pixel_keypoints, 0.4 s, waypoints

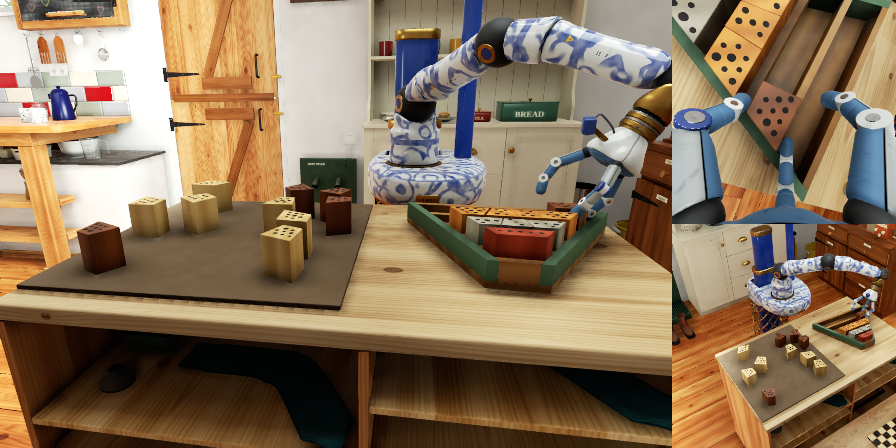R 413 -33 756, -55 78 31, 23 -22 95, 78, tips 0 -50 147, 47 27 147, -30 21 147. Base. Camera 285, -2 -95 -30

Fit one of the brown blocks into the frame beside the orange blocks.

R774372501734465490716450511t500498499i500500500m477508501 B500500500
